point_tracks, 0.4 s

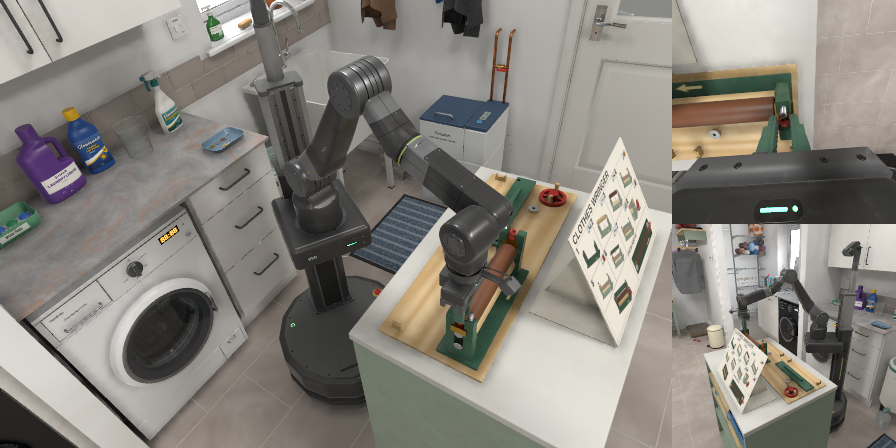R 259 183 907, 15 74 66, -58 60 -55, 16. Base. Camera 937, -15 -74 -66
0: (463.6, 273.2, 0.829)
1: (464.8, 305.9, 0.917)
2: (457.3, 318.3, 0.897)
base: (0.000, 0.000, 0.000)

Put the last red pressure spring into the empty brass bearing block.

0: (463.7, 273.3, 0.828)
1: (466.4, 303.3, 0.921)
2: (455.6, 321.3, 0.893)
